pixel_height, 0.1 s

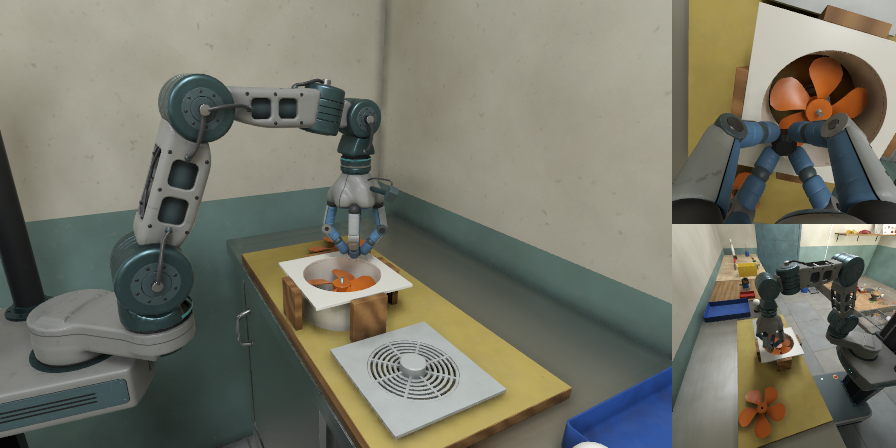R 41 333 782, 1 100 0, -100 1 9, 21, tips 0 -19 157, 20 0 157, 0 20 157, -20 0 157. Base. Camera 473, 0 34 94, 100 -1 0

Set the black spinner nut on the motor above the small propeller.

R343257132499472501485t500511495i483500491m500484492r516500492 B500500500
